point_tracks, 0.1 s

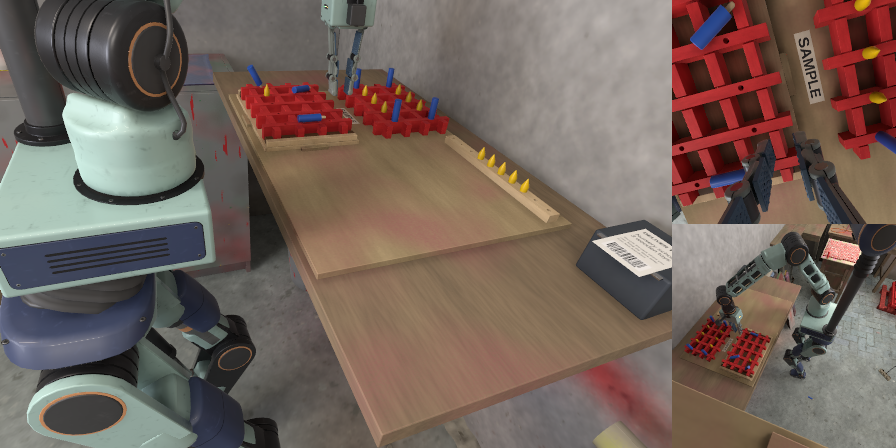R 11 -307 914, -9 81 58, 93 -15 35, 24. Base. Camera 1273, 10 -80 -59
0: (345.8, 23.9, 0.844)
1: (331.0, 83.6, 0.907)
2: (349.3, 82.9, 0.922)
base: (0.000, 0.000, 0.000)

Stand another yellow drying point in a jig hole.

0: (369.5, 31.0, 0.835)
1: (353.1, 90.9, 0.898)
2: (371.3, 90.0, 0.913)
